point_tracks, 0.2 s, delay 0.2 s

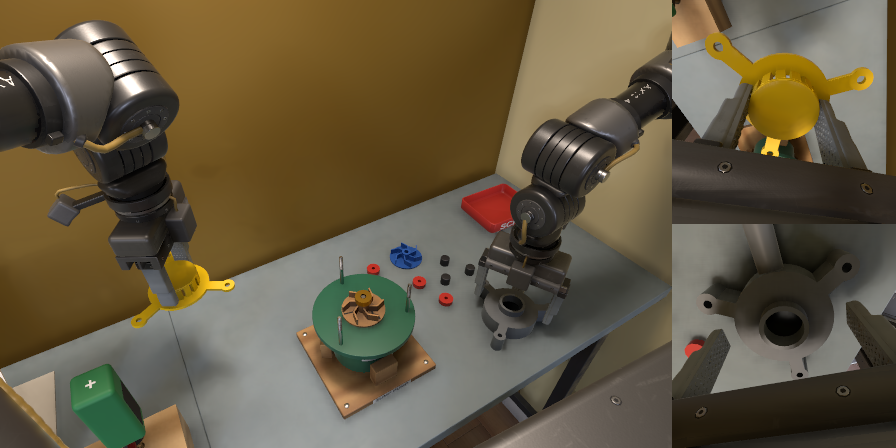R 301 131 732, 4 76 65, 83 34 -44, 104. L -212 72 568, 4 76 65, 3 -65 76, 55. Camera 1432, -4 -76 -65
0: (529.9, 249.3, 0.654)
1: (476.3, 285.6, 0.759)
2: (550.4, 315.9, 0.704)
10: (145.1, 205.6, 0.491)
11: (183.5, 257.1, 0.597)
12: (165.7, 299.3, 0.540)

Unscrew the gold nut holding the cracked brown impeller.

0: (548.8, 193.8, 0.586)
1: (491.6, 237.2, 0.700)
2: (566.6, 278.0, 0.627)
10: (144.8, 205.8, 0.490)
11: (182.1, 259.8, 0.592)
12: (166.7, 296.7, 0.543)
